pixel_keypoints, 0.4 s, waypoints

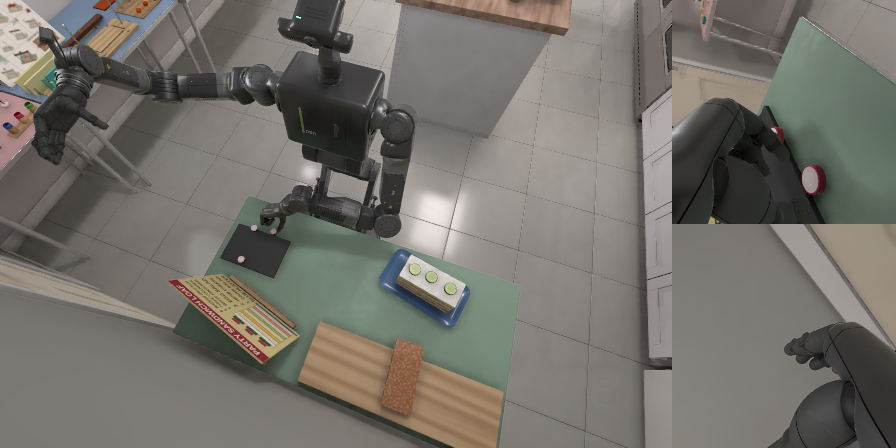R -550 -179 669, 67 73 -16, -73 60 -32, 96, tips 15 -12 123, 21 106 124, 4 106 125, -13 107 122, -28 104 102. L -243 9 1218, -19 74 64, 89 41 -21, 21, tips 15 -21 124, 15 -72 125, 6 -43 74, -10 -40 66, -21 -39 60. Base. Camera 1993, -2 -42 -91

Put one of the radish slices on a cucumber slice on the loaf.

R211315500 L439472519441510519434505517t500500500i500500500m500500500r500500500l501500500 B500500500
